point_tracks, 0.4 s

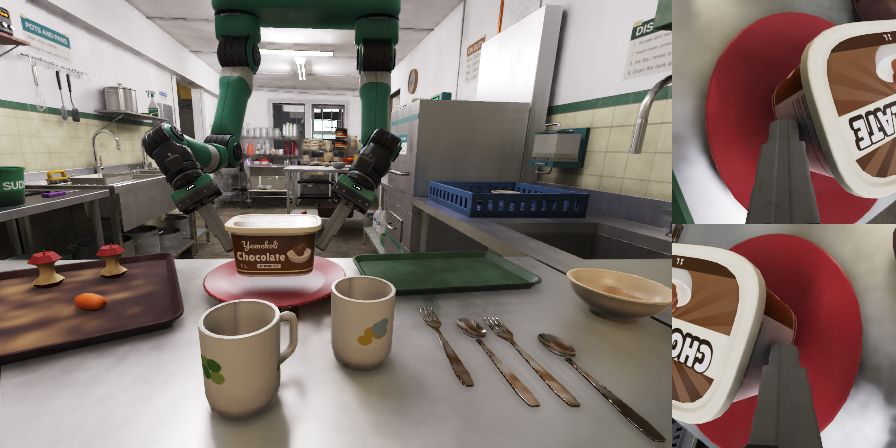R -204 39 620, 56 82 -12, -83 54 -16, 0. L -26 38 632, -52 83 -22, -85 -52 5, 0. Base. Camera 265, 2 -97 -23
0: (195.5, 192.5, 0.634)
1: (232.2, 240.7, 0.621)
2: (223.0, 246.5, 0.618)
10: (352.9, 192.7, 0.659)
11: (317.2, 239.9, 0.633)
12: (326.0, 245.3, 0.632)
base: (0.000, 0.000, 0.000)

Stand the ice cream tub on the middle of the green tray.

0: (196.1, 185.9, 0.631)
1: (233.9, 233.6, 0.618)
2: (224.7, 239.5, 0.615)
10: (351.8, 186.4, 0.656)
11: (315.2, 233.1, 0.630)
12: (323.9, 238.6, 0.629)
